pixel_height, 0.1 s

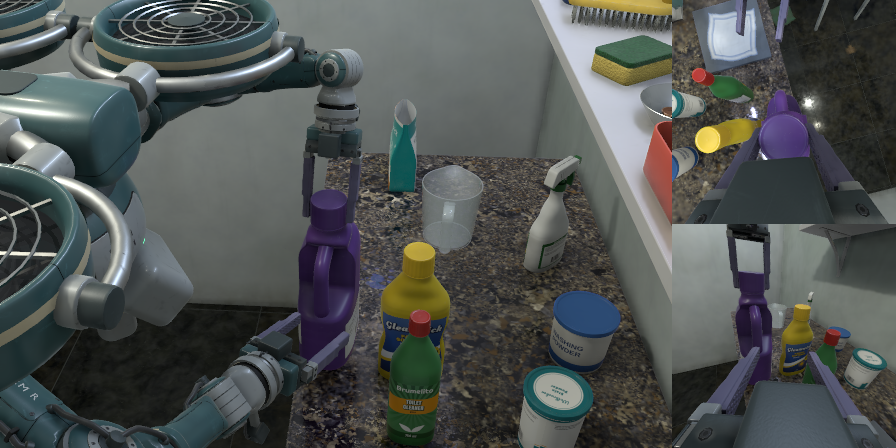R -28 732 758, 48 26 84, 87 0 -50, 70. L -13 666 961, -8 95 -30, -97 0 24, 60. Camera 1007, 0 58 81, 100 0 0

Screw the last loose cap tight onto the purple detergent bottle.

R309315277500500500500 L333218343500522500492
